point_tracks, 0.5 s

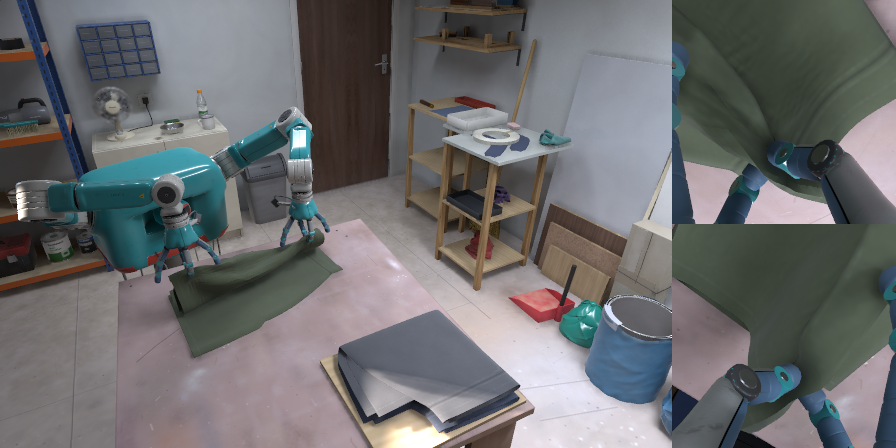R -377 117 1157, 10 92 38, 50 29 -82, 1, tips 0 5 119, 75 0 122, 0 19 121, -75 0 122. L -93 38 1372, 4 88 48, -50 -40 77, 0, tips 0 -5 119, 75 0 122, 0 -19 120, -76 0 121. Base. Camera 1659, -4 -87 -48
0: (176.6, 225.8, 1.112)
1: (186.4, 267.4, 1.166)
2: (188.3, 270.5, 1.148)
3: (0.000, 0.005, 0.119)
4: (0.075, 0.000, 0.122)
5: (0.000, 0.019, 0.121)
6: (-0.075, 0.000, 0.122)
10: (301.5, 200.0, 1.315)
11: (302.9, 234.3, 1.380)
12: (305.9, 237.1, 1.364)
13: (0.000, -0.005, 0.119)
14: (0.075, 0.000, 0.122)
15: (0.000, -0.019, 0.120)
16: (-0.076, 0.000, 0.121)
base: (0.000, 0.000, 0.000)

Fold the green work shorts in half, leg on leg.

0: (184.9, 250.8, 1.097)
1: (193.8, 290.2, 1.157)
2: (195.9, 293.9, 1.141)
3: (0.000, 0.028, 0.096)
5: (0.000, -0.019, 0.089)
6: (-0.076, 0.000, 0.122)
10: (305.6, 210.6, 1.310)
11: (306.9, 244.5, 1.375)
12: (309.9, 247.4, 1.359)
13: (0.000, -0.028, 0.096)
15: (0.000, 0.018, 0.092)
